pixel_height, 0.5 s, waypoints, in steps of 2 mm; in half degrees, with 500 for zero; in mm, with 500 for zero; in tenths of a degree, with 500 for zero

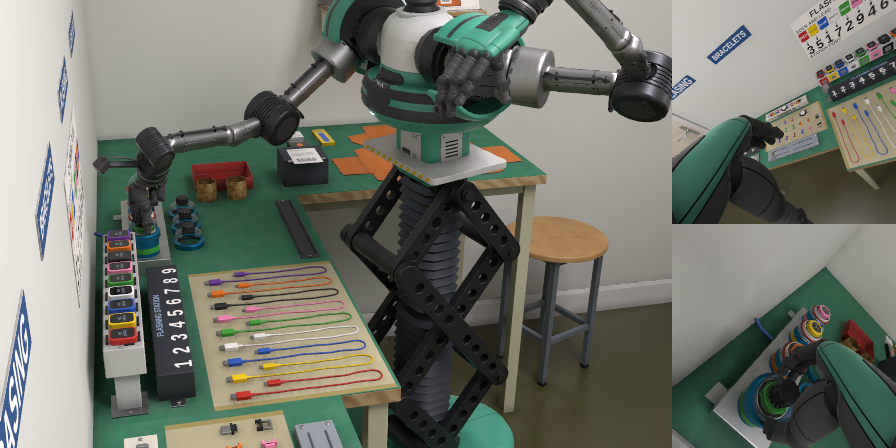R -399 732 1709, 0 100 1, -41 -1 91, 51, tips 14 13 124, 23 79 125, 6 79 126, -10 42 56, -22 41 51. L 207 355 1293, 0 100 0, 88 0 48, 96, tips 15 12 123, 21 -106 124, 4 -106 125, -13 -107 122, -28 -104 102. Base. Camera 1634, 0 39 92, 100 0 0

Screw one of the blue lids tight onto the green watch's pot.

R141221451500466499505t500497500i500503500m500503500r500500500l500500500 L472101639 B500500500
